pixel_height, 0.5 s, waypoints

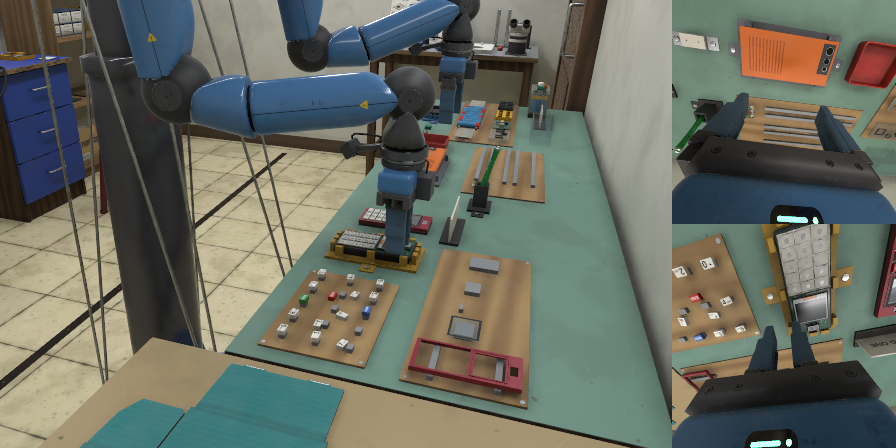R 102 390 782, 0 100 0, 35 0 94, 23. L 258 303 1244, 0 100 0, 36 0 93, 94. Base. Camera 440, 1 42 91, 100 -2 0

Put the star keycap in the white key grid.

R363269042500510500500 L449112136 B500499500
